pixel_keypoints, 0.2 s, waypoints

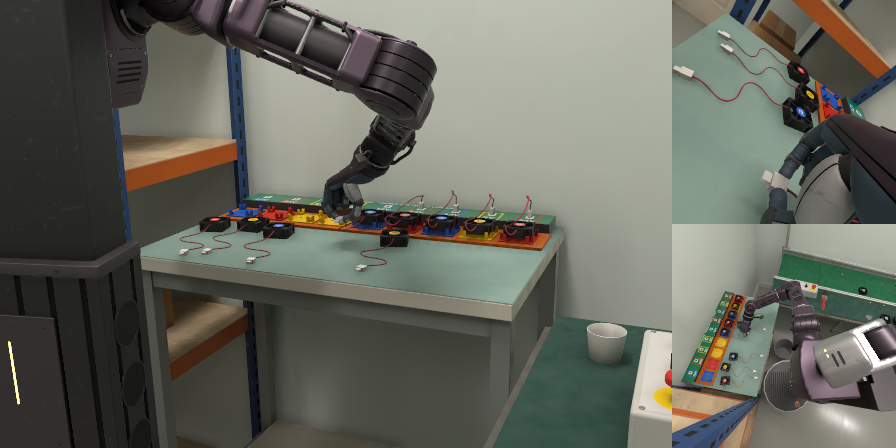R 9 -3 1302, -3 96 26, -75 -19 64, 3, tips 15 26 90, 16 48 92, 6 37 55, -8 34 50, -18 33 45. Base. Camera 379, -3 -97 -25

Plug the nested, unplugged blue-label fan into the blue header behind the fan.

R511385523519482530513478529t500503499i501496498m500501500r500501499l500501500 B500500500
